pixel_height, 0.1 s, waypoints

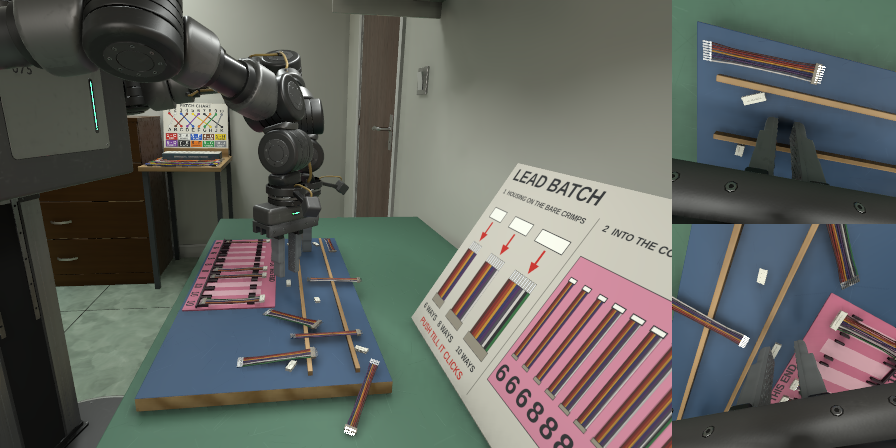R -82 277 663, -1 100 1, -68 0 -73, 23. L -61 306 869, 0 100 0, 13 0 -99, 15. Camera 339, 1 28 96, 100 -2 0

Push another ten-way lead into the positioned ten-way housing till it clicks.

R285269062501445501500 L306244034500499498500
